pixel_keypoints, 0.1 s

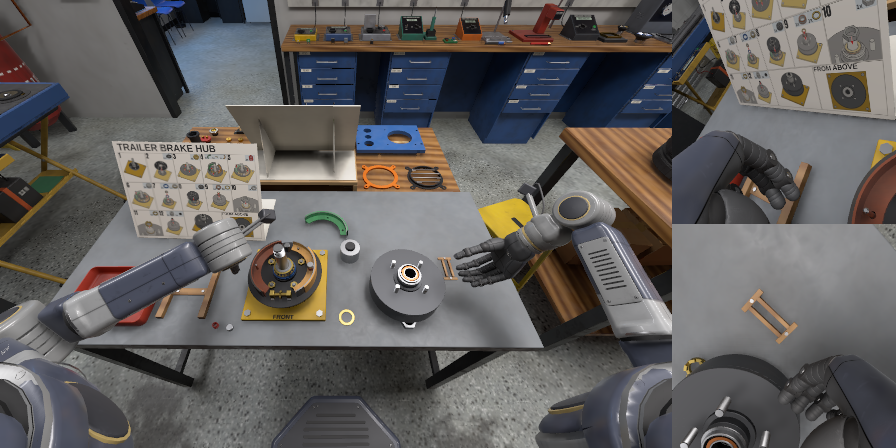R 299 92 609, -90 32 30, 43 52 74, 64, tips 15 8 124, 21 86 126, 4 86 125, -12 86 122, -28 89 109. L -253 99 609, -1 64 77, 76 50 -41, 19, tips 15 -30 124, 23 -63 125, 6 -64 125, -10 -40 65, -22 -39 59. Base. Head 0 50. Camera 677, 0 -64 -77

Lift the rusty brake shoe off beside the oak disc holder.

R679535500622544495625567504t500500500i500500500m500500500r500500500l500500500 L387500529407550530398542521t500497500i500501500m500502500r500500499l501500499 B500500500
